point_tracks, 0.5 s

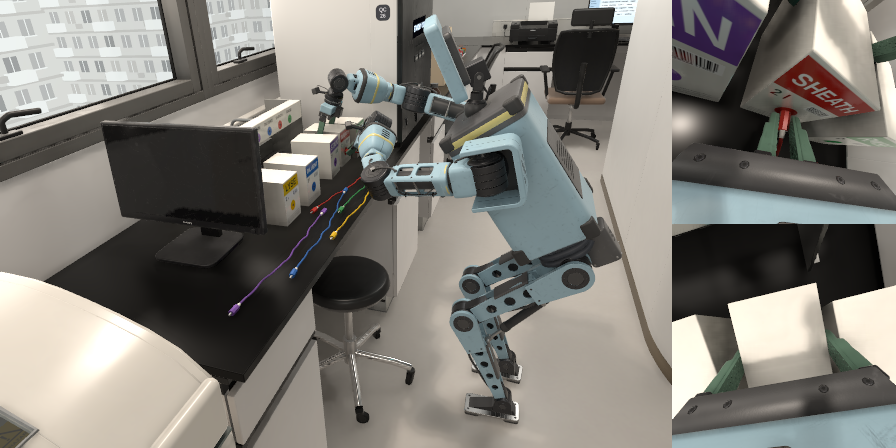R -43 -364 1883, -24 79 57, 37 -47 80, 100. L 57 -288 1875, -47 33 82, 32 -80 50, 16. Base. Camera 1504, -6 -89 -45
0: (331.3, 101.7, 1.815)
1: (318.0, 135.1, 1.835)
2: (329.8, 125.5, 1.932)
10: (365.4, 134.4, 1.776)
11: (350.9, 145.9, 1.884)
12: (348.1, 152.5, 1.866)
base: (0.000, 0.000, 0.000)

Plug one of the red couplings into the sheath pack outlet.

0: (331.3, 102.0, 1.818)
1: (317.3, 135.7, 1.832)
2: (329.9, 125.7, 1.938)
10: (365.5, 134.7, 1.777)
11: (351.3, 144.7, 1.888)
12: (347.4, 154.1, 1.863)
